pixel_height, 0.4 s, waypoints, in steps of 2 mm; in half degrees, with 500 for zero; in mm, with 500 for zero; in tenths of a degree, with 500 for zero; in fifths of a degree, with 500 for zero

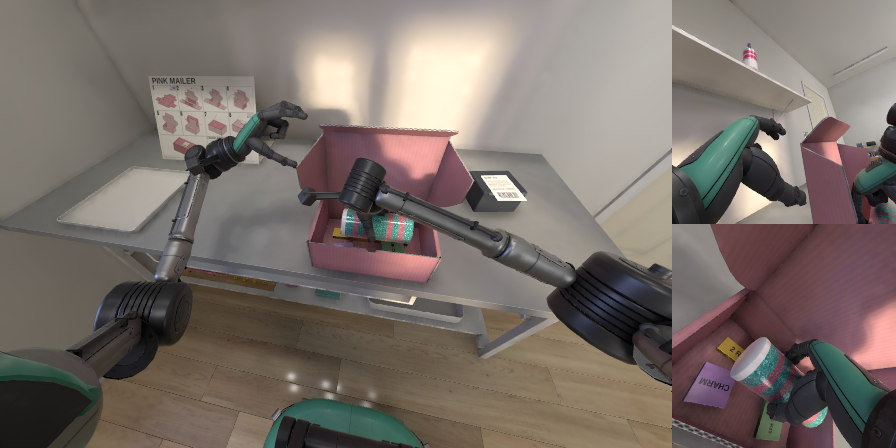R 77 395 361, 21 98 -3, 18 -1 98, 59, tips 14 10 124, 23 84 125, 7 85 125, -10 43 56, -22 42 51. L -95 234 473, 96 29 -5, -29 89 -36, 89, tips 15 5 124, 24 -99 125, 6 -99 125, -10 -40 66, -22 -39 59. Base. Head 10 38. Camera 1263, -2 73 68, 100 3 0

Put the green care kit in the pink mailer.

R371234418500500500487t500501500i500500501m500499500r500500500l500500500 L295139515500500501500i500500500m500500500r500500500l500500500 B500500500
